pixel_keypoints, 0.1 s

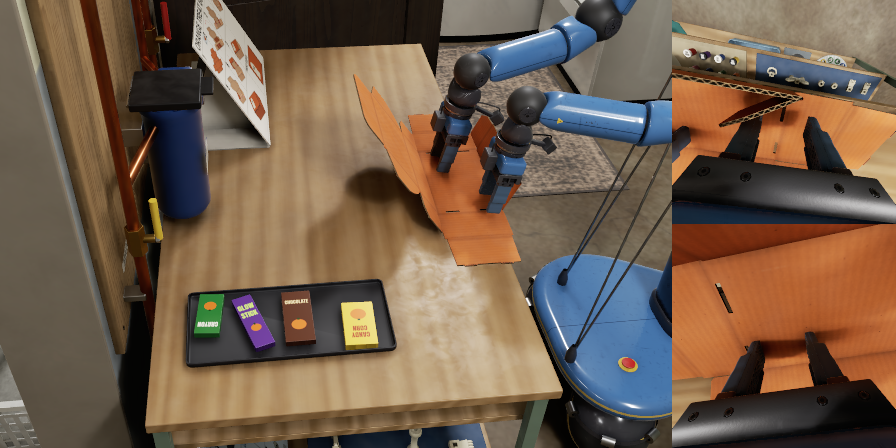R 235 -146 1762, -21 76 61, 12 64 -76, 51. L 321 -54 1627, -18 76 62, 11 64 -76, 51. Base. Camera 1822, 1 -76 -65

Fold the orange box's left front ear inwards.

R619340505599392506607423503 L671389504658477502648442505 B500500500
